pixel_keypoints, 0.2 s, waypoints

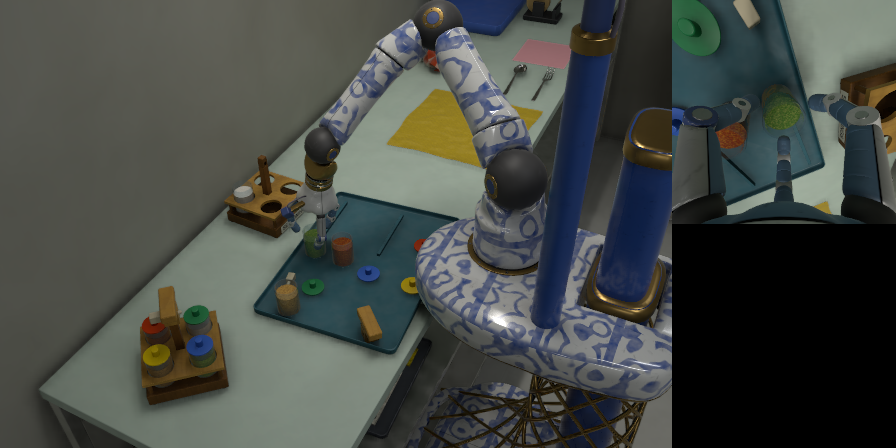R -51 17 1623, -9 71 70, -25 -70 67, 63, tips 0 -40 146, 34 20 146, -34 20 146. Base. Camera 1927, -7 -77 -63

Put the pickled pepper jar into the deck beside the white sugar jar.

R481455502482533500473492503t500500500i500500500m500500500
